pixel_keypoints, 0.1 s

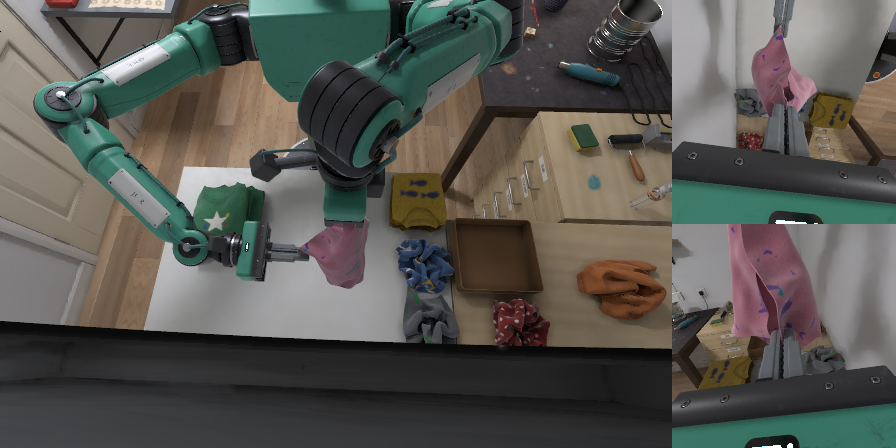R -65 60 644, 100 7 3, -5 93 -37, 2. L 13 -20 483, 1 37 93, 6 -93 37, 2. Base. Camera 970, -1 -37 -93

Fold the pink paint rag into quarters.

R402536492463532505462551501 L512417520511472514508487518 B500500500
